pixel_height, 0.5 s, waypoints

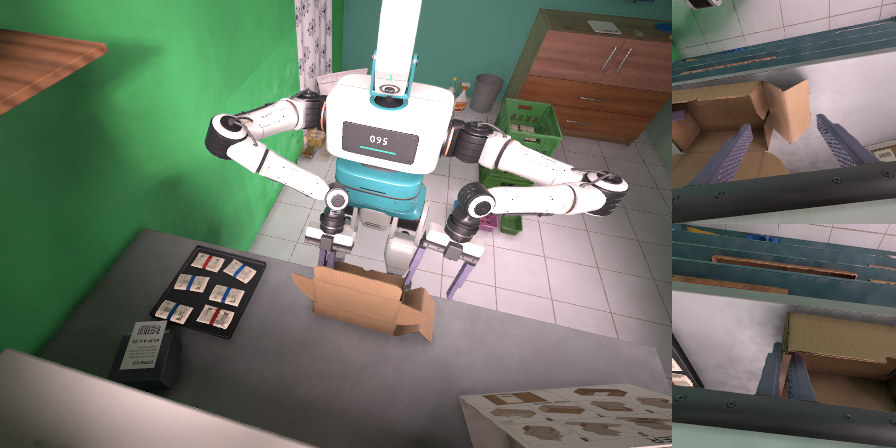R -22 843 517, -13 89 -43, 96 0 -29, 9. L 250 754 453, -22 94 -25, 94 15 -29, 100. Base. Camera 878, 1 75 66, 100 -2 0

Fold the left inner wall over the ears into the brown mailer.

R323281035500500500497 L443290137514502508500 B500500500
